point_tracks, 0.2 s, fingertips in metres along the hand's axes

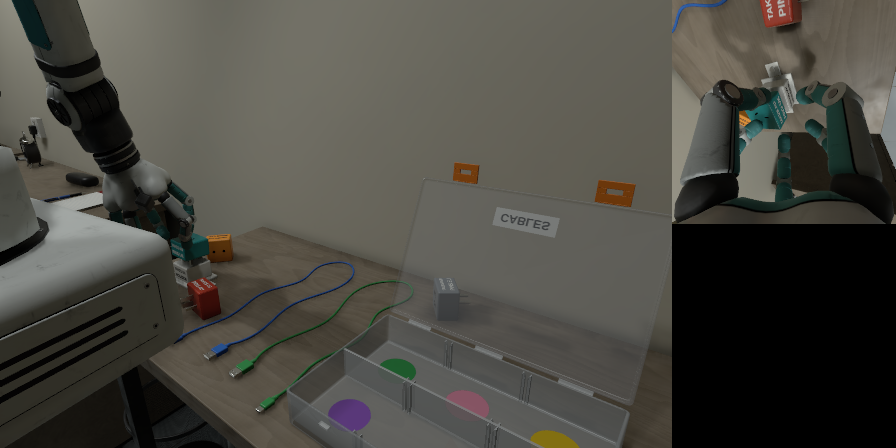R -285 29 737, 25 80 55, -90 -1 43, 59, tips 0 -38 147, 35 -12 146, 22 30 147, -22 30 147, -35 -11 146. Base. Camera 1120, -4 -94 -35
0: (131.3, 180.0, 0.672)
1: (184.7, 240.7, 0.721)
2: (150.4, 239.6, 0.754)
3 thumb: (0.000, -0.038, 0.147)
4 index: (0.035, -0.012, 0.146)
5 middle: (0.022, 0.030, 0.147)
6 ring: (-0.022, 0.030, 0.147)
7 little: (-0.035, -0.011, 0.146)
base: (0.000, 0.000, 0.000)

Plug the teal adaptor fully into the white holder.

0: (132.9, 188.0, 0.675)
1: (185.6, 248.2, 0.724)
2: (151.1, 246.7, 0.757)
3 thumb: (0.000, -0.037, 0.147)
4 index: (0.036, -0.012, 0.146)
7 little: (-0.036, -0.011, 0.146)
